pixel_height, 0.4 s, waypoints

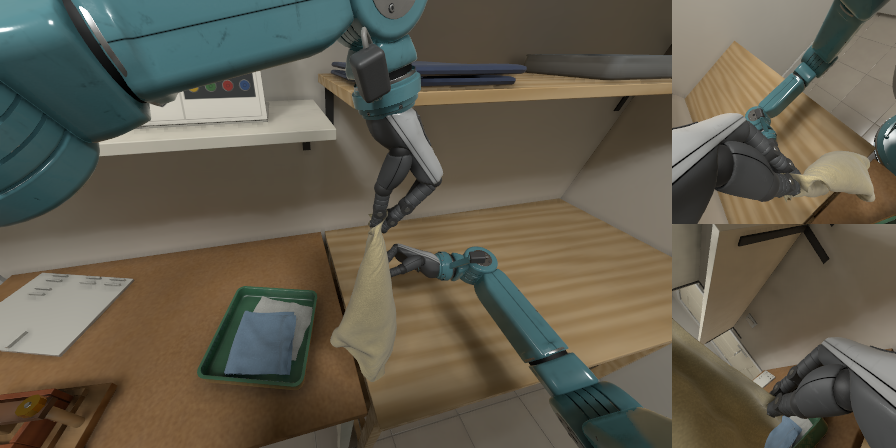R 95 390 314, -82 15 -56, -58 -11 81, 0, tips 16 44 125, 22 51 126, 7 50 126. L 62 184 243, -34 94 -5, -93 -34 -12, 0, tips 14 -42 125, 21 -51 126, 4 -49 124. Base. Head -12 38. Camera 592, 0 62 79, 100 0 0

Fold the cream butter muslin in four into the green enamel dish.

R397269211508504490500t503534484i495477488m497488494 L383222406504497477500t505467484i497523489m501509495 B500500500 E499500
